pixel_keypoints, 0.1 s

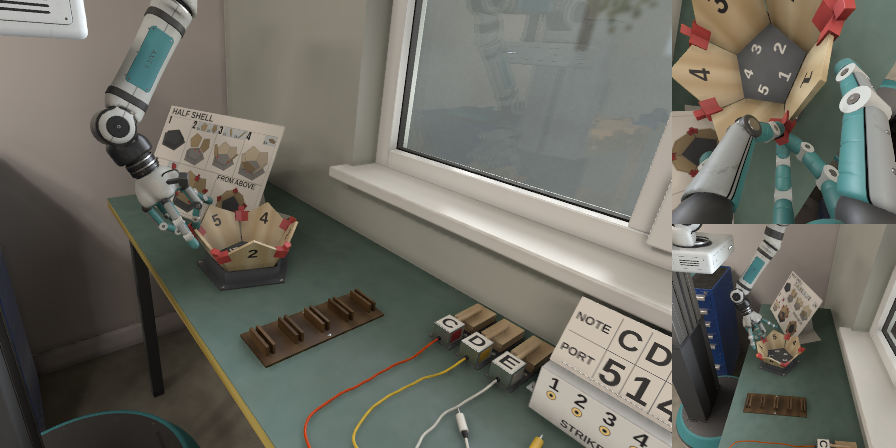R -325 7 914, 41 77 50, -91 40 12, 5, tips 0 -12 145, 89 -29 145, 2 8 143, -7 8 146, -98 -32 142. Base. Camera 486, 7 -91 -40

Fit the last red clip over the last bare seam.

R325444511364505509352513510t500526482i500500500m490481486r516480482l498499498 B500500500
